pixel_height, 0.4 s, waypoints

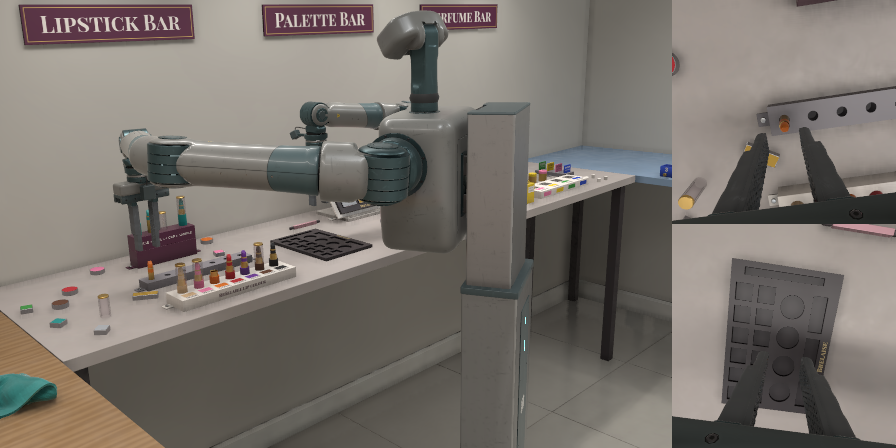R -69 484 2069, 0 100 0, 75 0 66, 36. L -501 504 1729, 1 100 -1, 75 0 67, 36. Base. Camera 622, -1 26 97, 100 3 0

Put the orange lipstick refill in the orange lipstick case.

R318199138500500500500 L149267053500500501500 B500500500
